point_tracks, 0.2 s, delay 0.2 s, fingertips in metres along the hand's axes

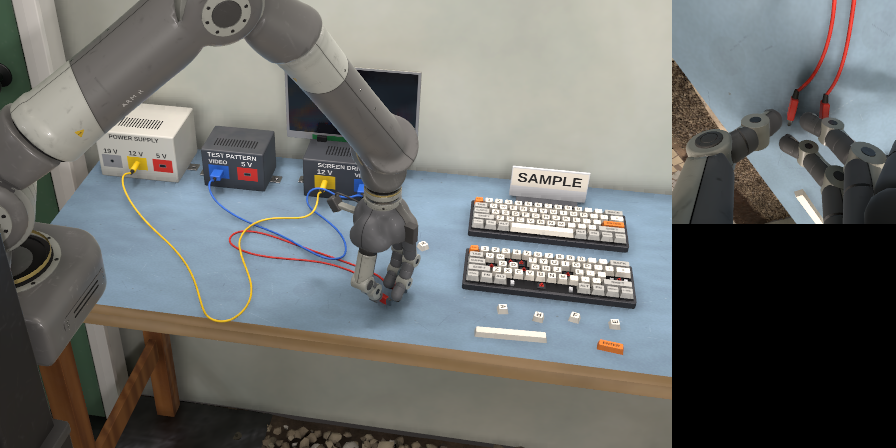R 75 105 1498, 1 81 59, 60 -47 65, 18, tips 0 -14 175, 30 121 160, 0 27 177, -30 6 175. Camera 1822, 0 -81 -58
0: (380.7, 228.0, 1.427)
1: (372.7, 291.0, 1.485)
2: (385.5, 279.3, 1.510)
3 thumb: (0.000, -0.014, 0.175)
4 index: (0.030, 0.121, 0.160)
5 middle: (0.000, 0.027, 0.177)
6 ring: (-0.030, 0.006, 0.175)

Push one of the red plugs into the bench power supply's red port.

0: (384.2, 222.2, 1.426)
1: (375.2, 285.7, 1.483)
2: (389.2, 273.8, 1.508)
5 middle: (0.000, 0.030, 0.178)
6 ring: (-0.030, 0.007, 0.175)
